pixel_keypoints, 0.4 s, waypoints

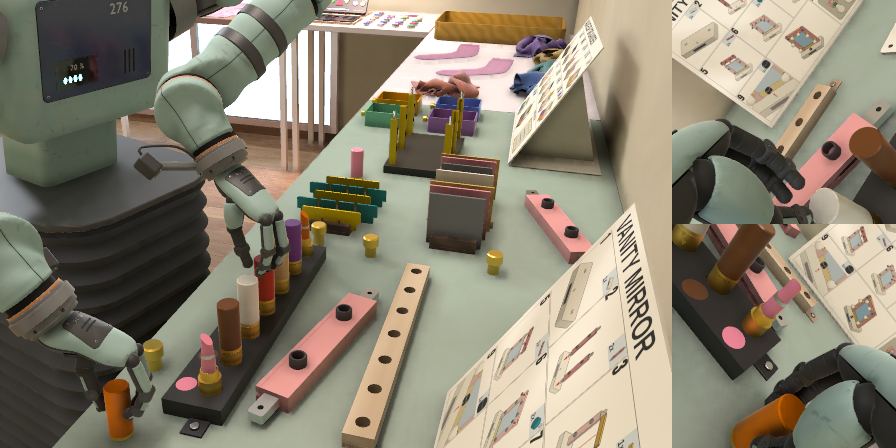R -226 186 693, -2 90 44, 99 8 -13, 19, tips 13 23 105, 20 55 106, 6 54 105. L -97 46 805, -2 90 43, -87 -23 44, 11, tips 12 -28 104, 20 -51 105, 5 -52 106. Base. Camera 513, 1 -90 -43

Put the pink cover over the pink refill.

R320450621321590610341593614t501511497i499494499m500494498 L514365627488486622537497617t501519500i500481500m500481500 B500500500
